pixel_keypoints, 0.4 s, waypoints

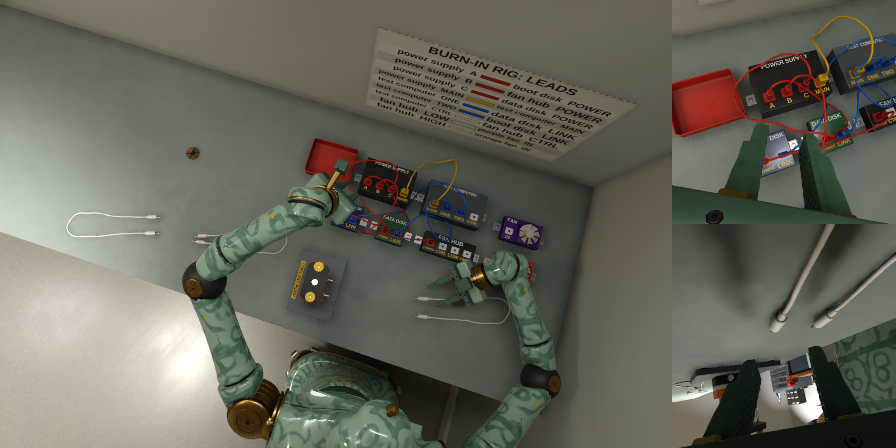R 275 194 1204, -76 41 50, 37 91 -18, 41. L 29 -77 1031, 42 -22 88, 67 73 -14, 27. Base. Camera 1272, 1 -19 -98

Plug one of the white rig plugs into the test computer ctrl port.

R626589533584595531592625532 L489463500 B500500500
